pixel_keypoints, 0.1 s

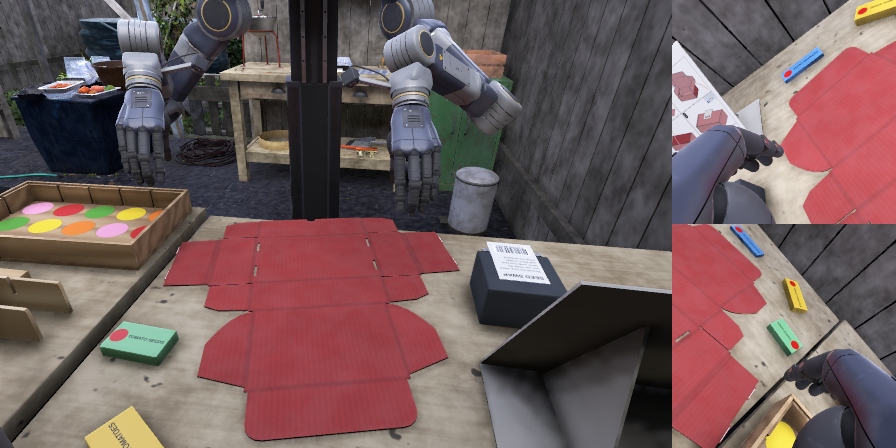R -329 -110 727, -2 87 50, 21 49 -85, 96, tips 15 -12 123, 21 106 124, 4 106 125, -13 107 122, -28 104 102. L 108 -57 657, -2 87 50, -1 -50 87, 96, tips 15 12 123, 21 -106 124, 4 -106 125, -13 -107 122, -28 -104 102. Base. Camera 445, 2 -87 -49

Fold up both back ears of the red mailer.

R335335497346416493351449502t500500500 L561360528557441522551482528 B500500500
